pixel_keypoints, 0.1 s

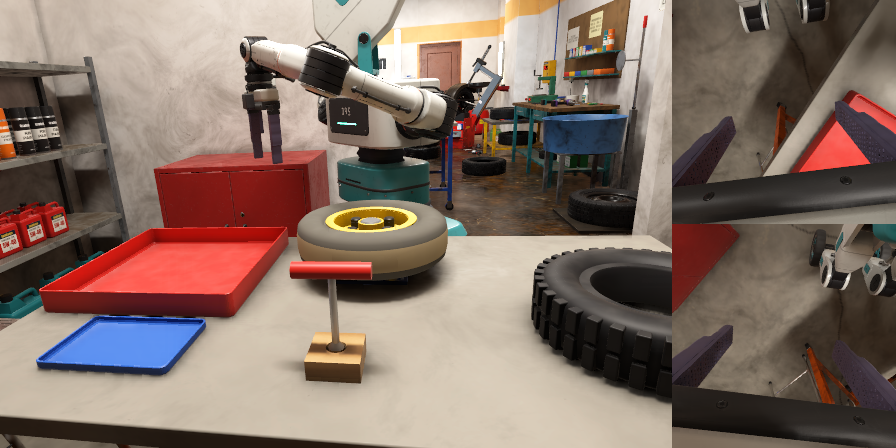R -231 -312 1462, 6 95 29, 49 23 -84, 128. L -179 -177 1137, 6 95 29, 49 23 -84, 128. Base. Camera 1197, -6 -96 -29

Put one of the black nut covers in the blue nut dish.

R427304500423359500439362500 L426327501441402500421394500 B545502532
